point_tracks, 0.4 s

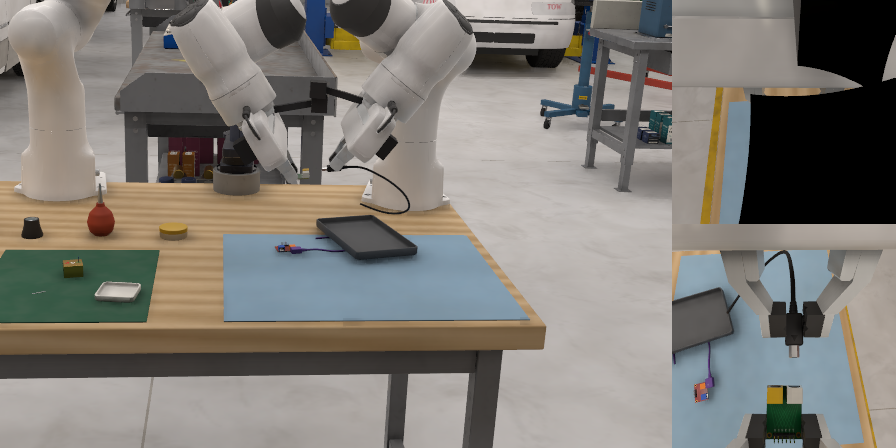R -71 -83 1483, 51 81 28, 5 30 -95, 24. L 2 -99 1475, -63 75 20, -5 -30 95, 11. Camera 1425, 4 -95 -30
0: (247.3, 103.8, 1.449)
1: (289.0, 165.9, 1.504)
2: (289.0, 173.0, 1.462)
10: (386.9, 98.6, 1.450)
11: (336.0, 156.5, 1.489)
12: (337.1, 161.3, 1.460)

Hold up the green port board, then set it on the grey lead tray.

0: (247.3, 104.0, 1.449)
1: (288.9, 168.1, 1.493)
2: (288.9, 171.3, 1.474)
10: (382.2, 101.8, 1.448)
11: (331.5, 160.0, 1.484)
12: (332.1, 163.4, 1.465)
